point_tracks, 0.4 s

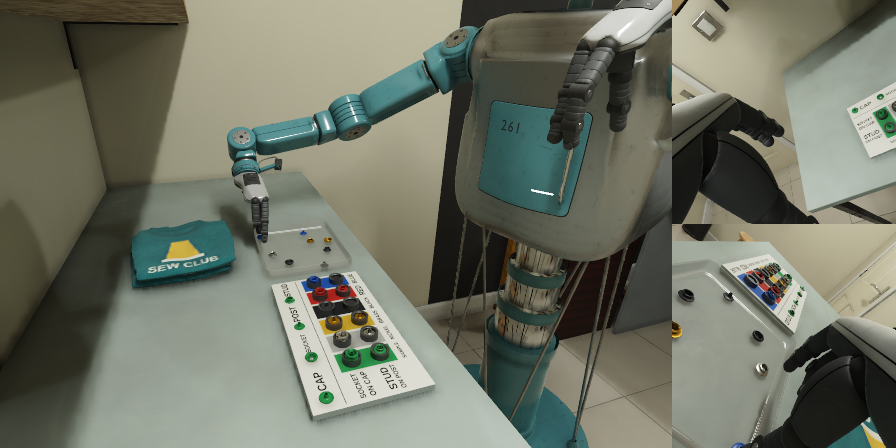R -169 19 922, 6 98 20, 29 18 -94, 54, tips 15 0 125, 15 94 126, 6 43 74. L 272 -103 430, 0 91 41, 83 -22 51, 96, tips 15 12 123, 21 -106 124, 4 -106 125. Base. Camera 429, 0 -91 -41
0: (255.2, 178.6, 0.898)
1: (258.6, 228.3, 0.957)
2: (262.6, 234.8, 0.888)
3: (0.015, 0.000, 0.125)
4: (0.015, 0.094, 0.126)
5: (0.006, 0.043, 0.074)
10: (624.6, -3.6, 0.382)
11: (617.4, 120.4, 0.460)
12: (561.5, 131.6, 0.401)
13: (0.015, 0.012, 0.123)
14: (0.021, -0.106, 0.124)
15: (0.004, -0.106, 0.125)
base: (0.000, 0.000, 0.000)

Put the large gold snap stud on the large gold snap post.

0: (255.9, 181.0, 0.896)
1: (259.3, 230.3, 0.956)
2: (263.3, 237.3, 0.887)
5: (0.006, 0.043, 0.073)
10: (624.7, -3.6, 0.382)
11: (617.4, 120.4, 0.460)
12: (561.6, 131.6, 0.401)
